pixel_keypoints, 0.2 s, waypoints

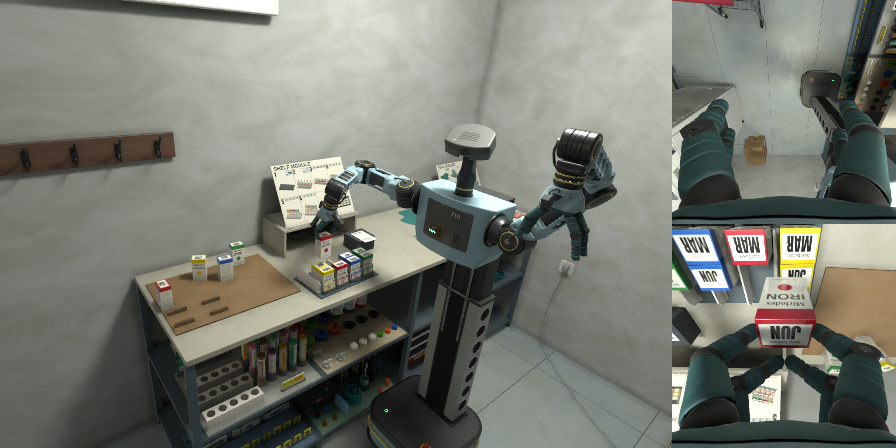R -59 33 1702, -26 76 60, -75 22 -62, 49, tips 19 -31 131, 19 34 131, -19 9 125, -19 -7 125. L 492 39 945, -6 91 40, -61 -36 71, 112, tips 19 66 131, 19 -66 131, -19 -66 131, -19 66 131. Base. Camera 969, 6 -91 -40

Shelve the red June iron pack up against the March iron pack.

R492477499489508497479513502t500518496i499473493m500499500r500501499 L727451499685509499741542499 B467500500
